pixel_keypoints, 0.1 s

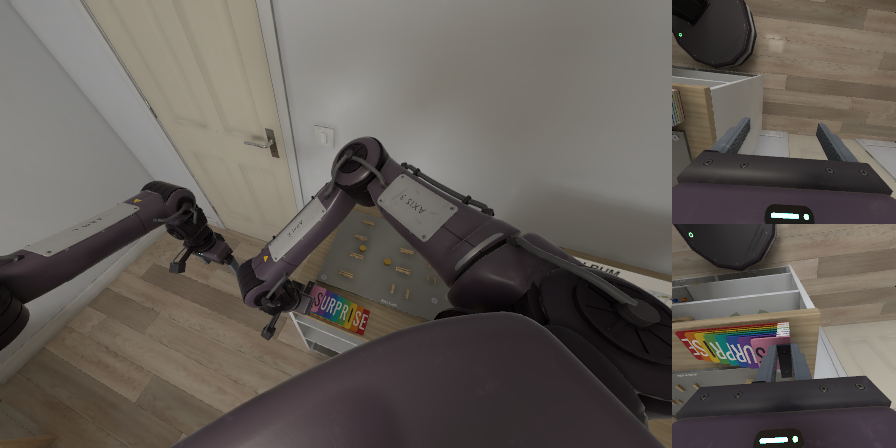R -105 235 682, 11 38 92, -93 -29 23, 19. L -350 126 689, 0 62 79, -94 -27 21, 96. Base. Head -26 52. Camera 754, 0 -62 -79

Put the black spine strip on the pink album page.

R454611510468617512462613505 L368527501 B500500500
